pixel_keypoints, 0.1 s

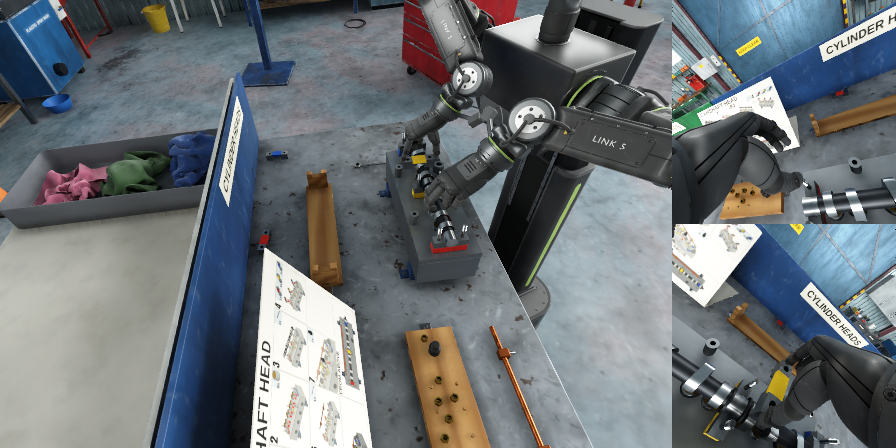R 195 -156 872, 7 68 73, -100 9 2, 48, tips 11 -2 105, 12 79 106, 5 38 53, -8 36 47, -18 35 42. L 207 -47 712, -7 54 84, 91 -30 27, 36, tips 12 -15 104, 20 -64 105, 5 -64 105, -8 -34 56, -18 -33 50. Base. Camera 773, -9 -68 -73

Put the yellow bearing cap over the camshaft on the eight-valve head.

R600336480605403483582407481t502540496i502466499m500500500r500500500l501499501 L628398500618455501592469499t500501500i500499500m500499500r500500500l500500499 B500500500
